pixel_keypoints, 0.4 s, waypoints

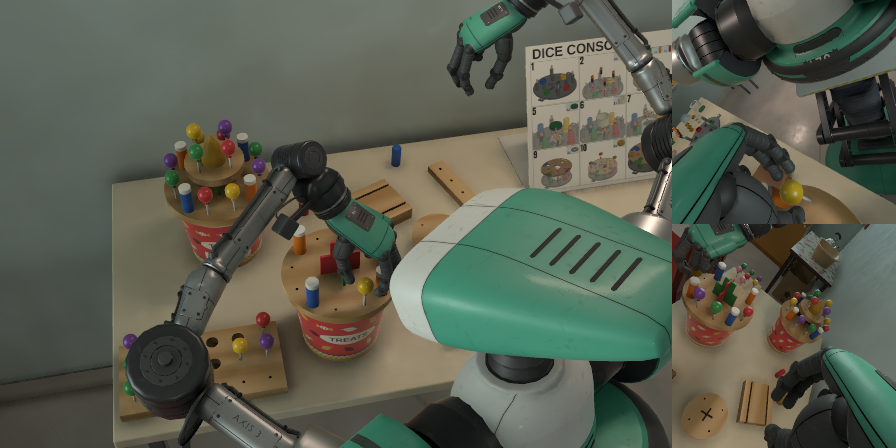R 234 -230 1264, 1 68 73, -98 16 -13, 22, tips 15 28 125, 24 65 126, 7 65 126, -10 40 66, -22 40 59. L 44 86 1155, 1 71 71, -94 -23 24, 33, tips 14 -23 124, 24 -70 125, 6 -71 125, -10 -40 65, -22 -39 59. Base. Camera 1126, 0 -68 -73

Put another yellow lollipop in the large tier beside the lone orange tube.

R650193500t500500500m500500500l501500500 L495478478481564476513565485t500500500i500500500m500501500r500500500l500500500
